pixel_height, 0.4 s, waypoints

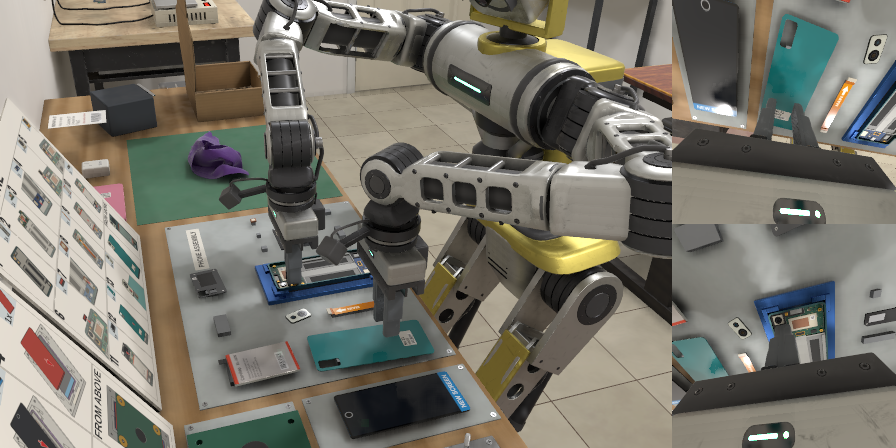R -61 568 838, 0 100 0, -30 0 95, 0. L 68 546 703, 0 100 0, -30 0 95, 23. Base. Camera 596, 0 50 87, 100 0 0

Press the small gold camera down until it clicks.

R293269034500500500501 L385319050500500500500 B500500500
